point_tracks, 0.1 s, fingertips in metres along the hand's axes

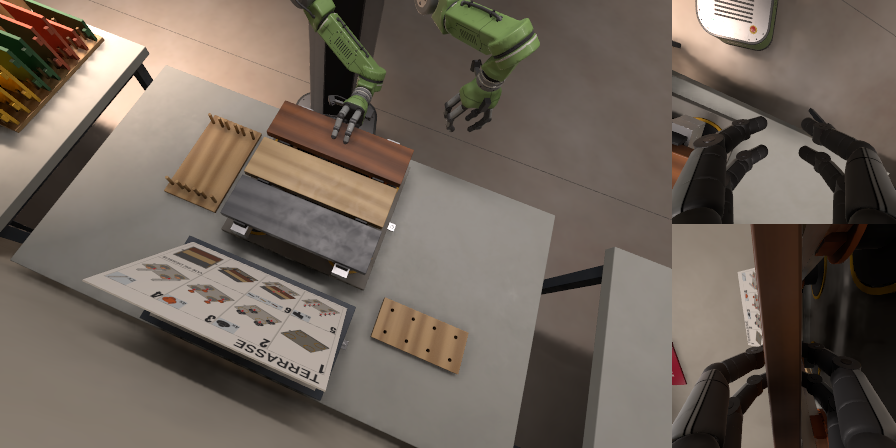R 12 -236 895, -39 86 -32, -4 34 94, 14, tips 18 -15 145, 18 15 146, -18 15 146, -18 -15 146. L 349 -284 884, -5 33 94, 100 -2 6, 37, tips 18 26 147, 18 -27 147, -18 -26 146, -18 26 146. Base. Camera 1691, 6 -33 -94
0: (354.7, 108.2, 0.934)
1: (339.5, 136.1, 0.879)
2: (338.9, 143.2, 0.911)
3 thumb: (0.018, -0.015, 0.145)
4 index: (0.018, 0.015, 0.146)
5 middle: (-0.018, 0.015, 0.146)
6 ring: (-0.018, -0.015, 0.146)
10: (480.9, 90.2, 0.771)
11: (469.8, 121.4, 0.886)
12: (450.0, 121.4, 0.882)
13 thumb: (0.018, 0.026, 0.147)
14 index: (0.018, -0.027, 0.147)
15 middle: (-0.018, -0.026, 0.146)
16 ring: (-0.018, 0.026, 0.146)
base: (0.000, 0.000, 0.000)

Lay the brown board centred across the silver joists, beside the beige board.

0: (354.7, 109.1, 0.938)
1: (339.4, 138.5, 0.889)
2: (339.0, 142.6, 0.908)
3 thumb: (0.018, 0.007, 0.133)
4 index: (0.018, -0.022, 0.124)
5 middle: (-0.018, -0.020, 0.125)
6 ring: (-0.018, 0.021, 0.124)
10: (480.9, 90.1, 0.771)
11: (469.9, 121.3, 0.886)
12: (450.0, 121.3, 0.882)
15 middle: (-0.018, -0.027, 0.146)
16 ring: (-0.018, 0.027, 0.146)
